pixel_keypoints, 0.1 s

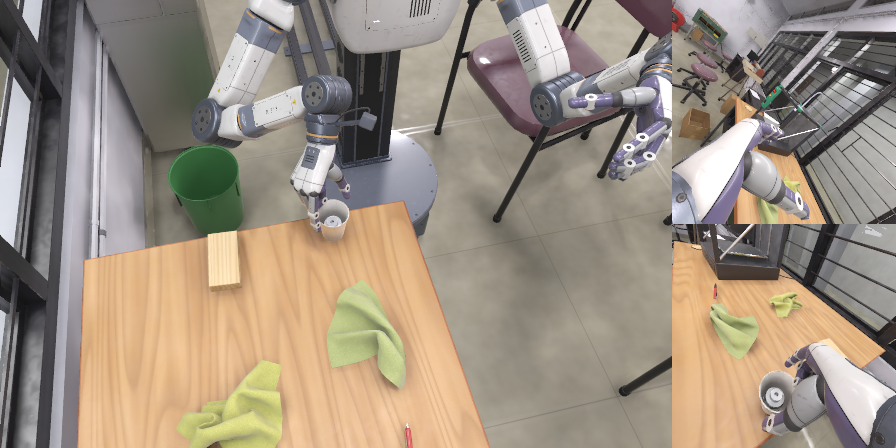R -9 -27 1055, 30 68 67, -59 68 -43, 55, tips 15 -1 125, 15 95 126, 6 43 74, -10 40 66, -22 39 60. L 367 -132 752, -96 27 -4, -24 -78 58, 96, tips 15 12 123, 21 -106 124, 4 -106 125, -13 -107 122, -28 -104 102. Base. Camera 1712, -1 -53 -85

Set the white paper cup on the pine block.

R475415511505466508484501511t500504500i500496500m500500499r500500500l500500500 L838326500 B500500500
